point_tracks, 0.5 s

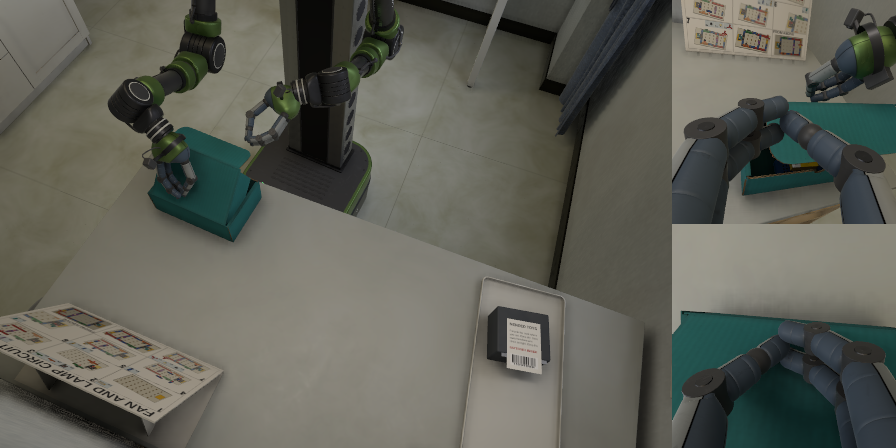R -380 -82 1168, 4 81 59, -96 -14 25, 0, tips 0 -5 145, 12 5 146, -12 3 146. L -201 -207 1133, -64 76 -8, -76 -63 14, 0, tips 0 6 146, 12 -5 147, -12 -7 146. Base. Camera 1904, 4 -49 -87
0: (168.7, 145.7, 1.098)
1: (184.0, 190.2, 1.166)
2: (176.9, 189.2, 1.171)
3: (0.000, -0.005, 0.145)
4: (0.012, 0.005, 0.146)
5: (-0.012, 0.003, 0.146)
10: (283.7, 98.9, 1.142)
11: (247.8, 133.6, 1.134)
12: (254.0, 138.7, 1.131)
13: (0.000, 0.006, 0.146)
14: (0.012, -0.005, 0.147)
15: (-0.012, -0.007, 0.146)
base: (0.000, 0.000, 0.000)

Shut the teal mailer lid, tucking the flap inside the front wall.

0: (168.9, 146.0, 1.099)
1: (184.3, 190.5, 1.167)
2: (177.2, 189.5, 1.172)
3: (0.000, -0.003, 0.144)
4: (0.012, 0.004, 0.145)
5: (-0.012, 0.001, 0.146)
10: (249.9, 92.0, 1.141)
11: (216.7, 126.1, 1.174)
12: (220.7, 131.3, 1.167)
13: (0.000, 0.000, 0.143)
14: (0.012, -0.001, 0.144)
15: (-0.012, -0.003, 0.145)
